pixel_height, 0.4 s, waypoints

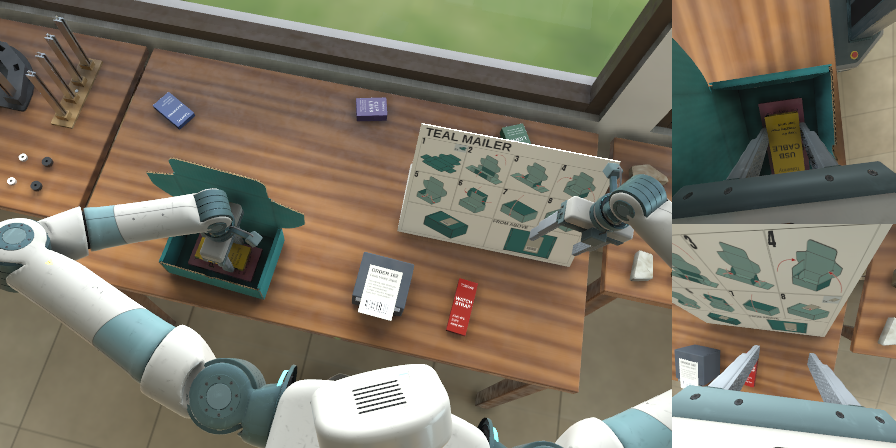R 466 1191 434, -20 98 6, 94 21 -27, 89. L -245 1319 449, 0 100 -1, -28 -1 -96, 57. Base. Camera 1368, 0 93 37, 100 0 0

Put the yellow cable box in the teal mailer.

R555241177 L233256030500500500490 B500500500
